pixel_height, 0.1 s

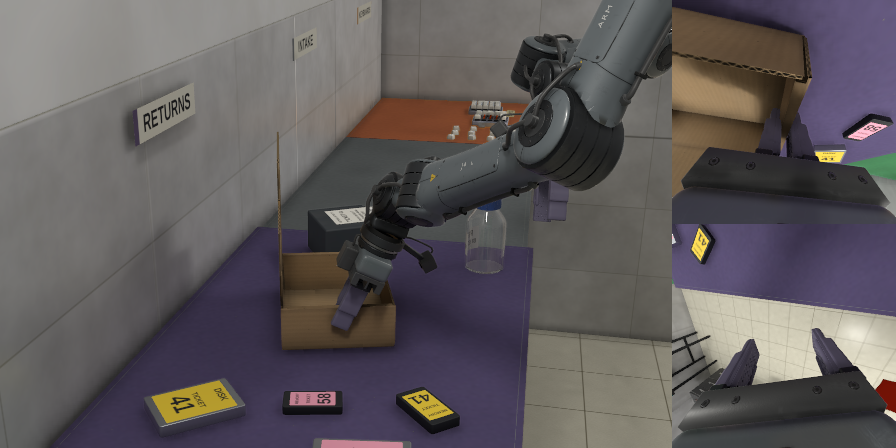R 340 452 1320, -7 93 -35, -3 35 94, 75. L 6 586 1222, -43 90 -3, 5 0 -100, 14. Base. Camera 640, 0 33 94, 100 0 0

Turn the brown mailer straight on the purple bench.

R548213188 L341319053500514499495
